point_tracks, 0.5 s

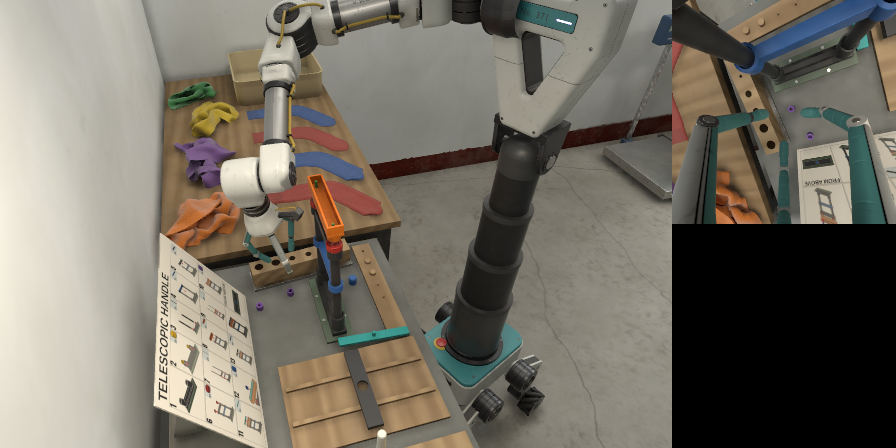R -130 84 1145, 18 59 79, -54 73 -43, 57, tips 0 -33 200, 31 18 200, -31 18 200. Base. Camera 951, -2 -76 -65
0: (267.4, 228.8, 1.050)
1: (290.8, 245.5, 1.161)
2: (272.2, 269.6, 1.128)
3: (0.000, -0.033, 0.200)
4: (0.031, 0.018, 0.200)
5: (-0.031, 0.018, 0.200)
base: (0.000, 0.000, 0.000)

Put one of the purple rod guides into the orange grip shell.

0: (268.9, 231.7, 1.059)
1: (288.6, 252.3, 1.164)
2: (276.7, 267.7, 1.143)
3: (0.000, -0.020, 0.199)
4: (0.018, 0.011, 0.199)
5: (-0.018, 0.011, 0.199)
